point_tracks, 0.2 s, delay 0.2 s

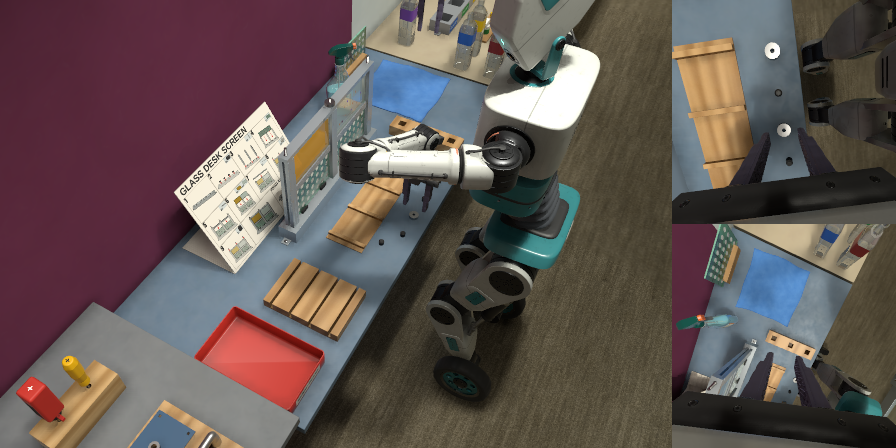R 276 -590 1774, 1 64 77, 97 19 -17, 39. L 238 -62 1770, 1 64 77, 87 37 -32, 50. Base. Camera 2108, -1 -64 -77
0: (432.2, -12.2, 1.682)
1: (417.7, 24.5, 1.779)
2: (437.3, 27.1, 1.769)
10: (418.6, 174.0, 1.678)
11: (425.5, 206.6, 1.758)
12: (403.9, 198.2, 1.781)
base: (0.000, 0.000, 0.000)

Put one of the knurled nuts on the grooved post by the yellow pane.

10: (418.2, 176.6, 1.685)
11: (425.2, 208.9, 1.766)
12: (403.6, 200.4, 1.789)
